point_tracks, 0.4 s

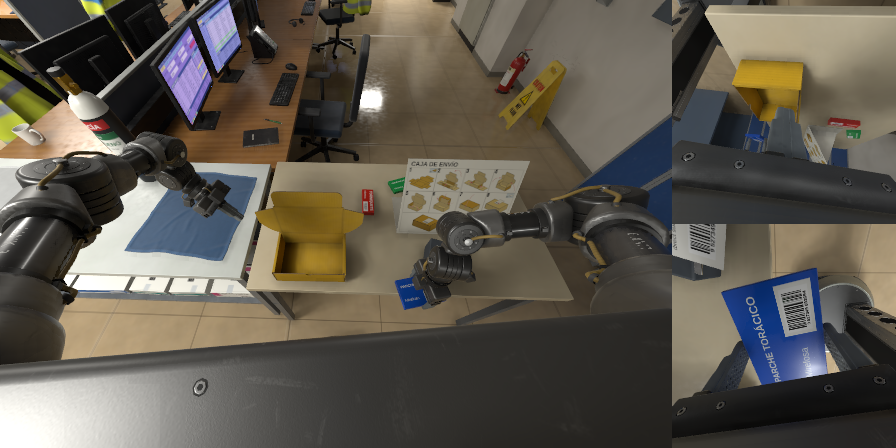R 257 202 695, 0 54 84, 20 83 -53, 87. L -321 -24 752, 62 56 55, 28 -81 52, 0. Base. Head -4 57. Camera 813, 0 -54 -84
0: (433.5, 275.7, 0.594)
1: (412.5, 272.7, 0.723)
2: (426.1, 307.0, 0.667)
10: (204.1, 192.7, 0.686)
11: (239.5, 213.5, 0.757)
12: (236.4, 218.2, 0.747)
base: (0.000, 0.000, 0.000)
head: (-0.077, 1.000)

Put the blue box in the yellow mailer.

0: (400.0, 289.3, 0.572)
1: (391.8, 285.7, 0.698)
2: (388.1, 318.4, 0.647)
10: (204.0, 192.7, 0.687)
11: (239.3, 213.4, 0.758)
12: (236.3, 218.2, 0.747)
